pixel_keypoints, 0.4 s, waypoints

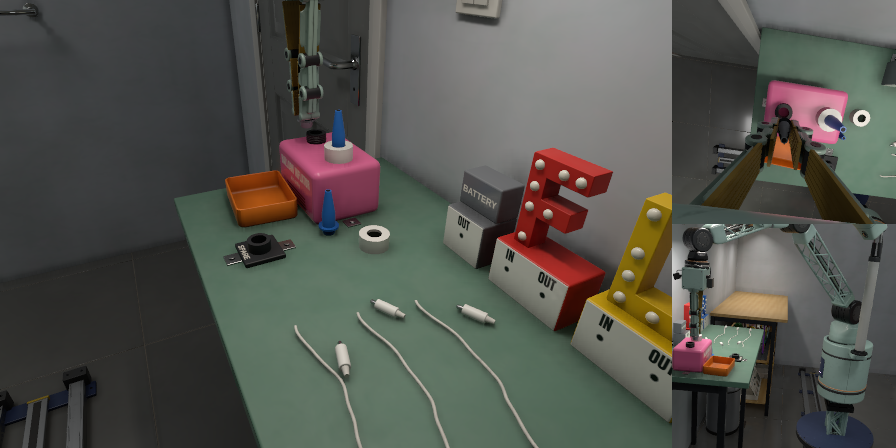R -51 -202 731, 1 86 51, 44 46 -77, 19. Camera 369, -1 -86 -51

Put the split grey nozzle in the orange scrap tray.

R421249477425361474432368484
